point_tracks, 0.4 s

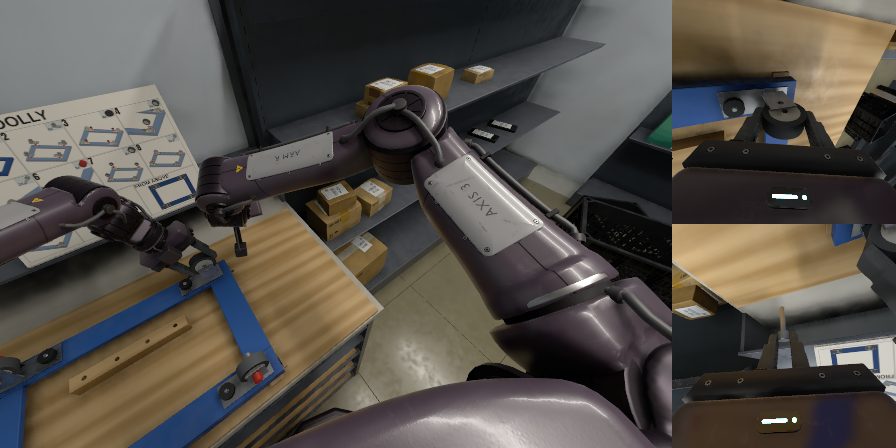R -256 -30 664, -27 -1 96, -93 27 -26, 16. L -347 100 643, 40 51 76, 73 -68 7, 59. Base. Camera 642, 0 -67 -74
0: (233.3, 209.7, 0.549)
1: (245.9, 209.9, 0.669)
2: (231.9, 213.4, 0.659)
10: (156.9, 240.1, 0.553)
11: (212.4, 251.1, 0.646)
12: (189.0, 272.1, 0.641)
base: (0.000, 0.000, 0.000)

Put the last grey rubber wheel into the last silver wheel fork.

0: (233.4, 209.8, 0.548)
1: (242.8, 210.7, 0.666)
2: (235.1, 212.6, 0.661)
10: (159.6, 243.6, 0.562)
11: (212.5, 255.2, 0.655)
12: (192.3, 273.2, 0.650)
